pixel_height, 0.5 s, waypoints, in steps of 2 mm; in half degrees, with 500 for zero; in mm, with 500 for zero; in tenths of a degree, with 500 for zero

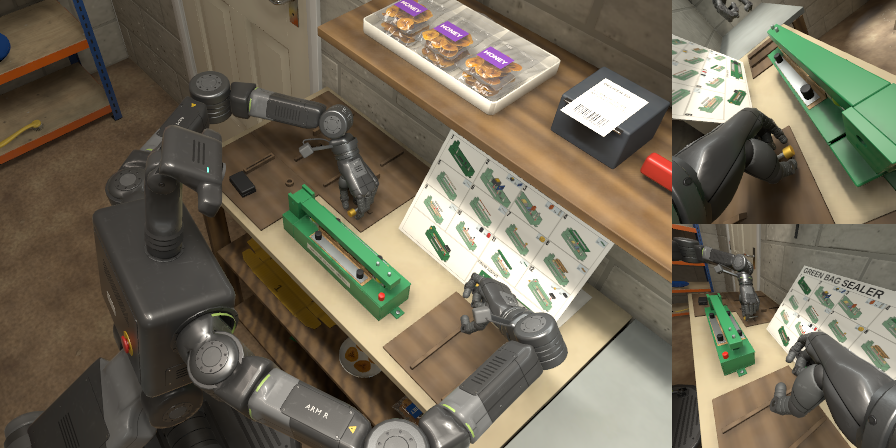R 241 1056 656, -47 85 24, 17 -18 97, 21, tips 16 22 106, 17 72 108, 6 43 74, -10 40 66, -22 39 59. L 35 1174 1009, -8 99 -6, -62 0 78, 16, tips 15 -25 125, 15 -69 125, 6 -44 74, -10 -40 66, -21 -39 59. Base. Camera 2000, 0 77 63, 100 0 0

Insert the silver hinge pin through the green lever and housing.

R462307472500500500499t500500500i499500500m500501499r500500500l500500500 L351211409500500500484t500495500i500503500m500500500r500500499l500500500 B500500500
